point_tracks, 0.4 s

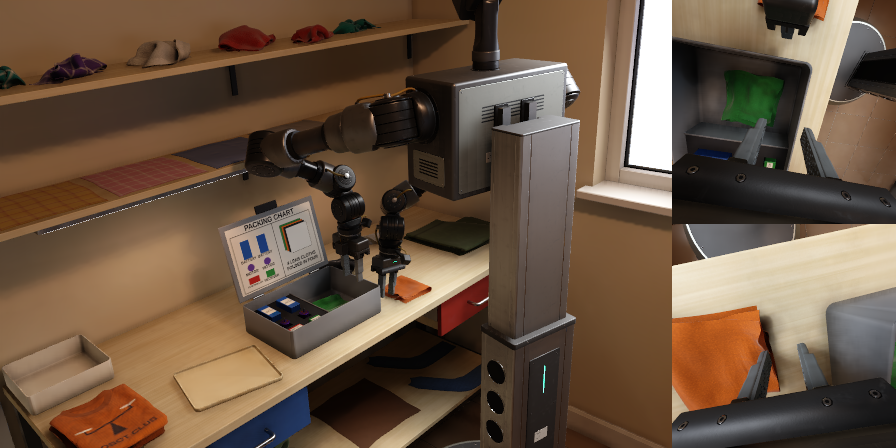R 158 213 2008, -6 97 25, -72 13 -68, 36. L 48 146 1855, 7 93 37, 64 24 -73, 46. Base. Camera 1746, -7 -93 -36
0: (388.4, 254.5, 1.978)
1: (391.3, 289.1, 2.027)
2: (379.5, 292.8, 1.989)
10: (349.1, 235.2, 1.811)
11: (359.3, 276.8, 1.831)
12: (344.3, 270.0, 1.879)
base: (0.000, 0.000, 0.000)

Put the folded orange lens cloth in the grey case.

0: (387.1, 245.8, 1.964)
1: (390.8, 280.5, 2.015)
2: (378.8, 284.4, 1.978)
10: (349.0, 235.2, 1.811)
11: (359.2, 276.7, 1.831)
12: (344.3, 270.0, 1.880)
